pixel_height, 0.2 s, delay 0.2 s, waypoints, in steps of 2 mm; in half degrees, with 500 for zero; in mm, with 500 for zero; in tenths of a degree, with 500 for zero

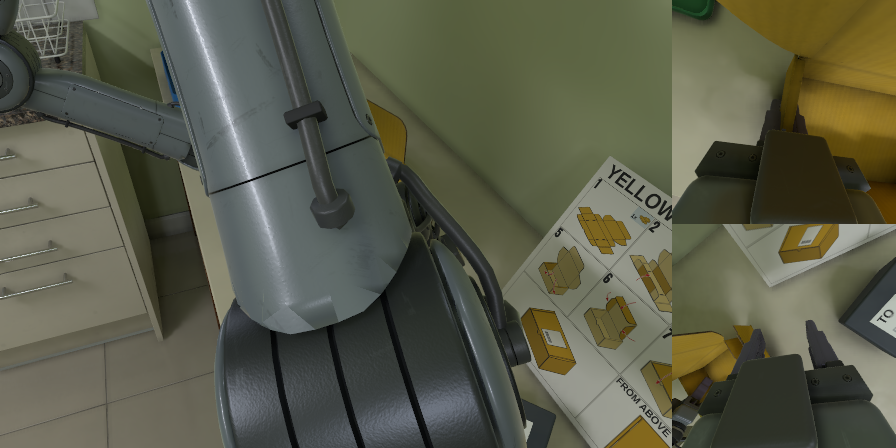R 138 522 496, 41 86 31, 21 25 -95, 60. L -78 639 820, 36 90 26, 59 0 -81, 13. Base. Camera 1461, -1 63 78, 100 1 0

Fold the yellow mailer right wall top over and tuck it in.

R431303452501502499500 L299216408501500498493 B500500500
